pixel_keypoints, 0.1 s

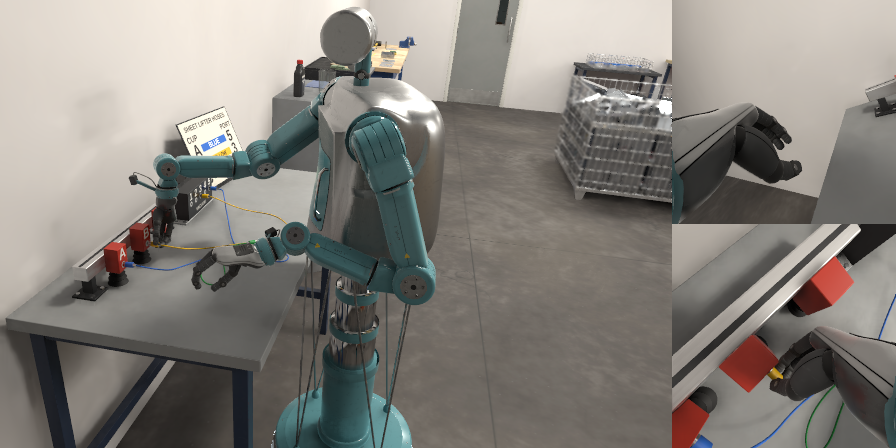R -518 53 1555, -14 94 -33, 4 34 94, 7, tips 14 34 124, 21 58 125, 4 54 125. L -289 133 1202, -62 73 28, 68 33 66, 30, tips 15 -24 124, 21 -69 126, 4 -69 125. Base. Camera 1615, 6 -91 -42

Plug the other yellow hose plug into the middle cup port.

R329467500317522502320525497t503521492i500489496m500492496 L401529500381592502360583498t500500500i500500500m500500500 B500500500
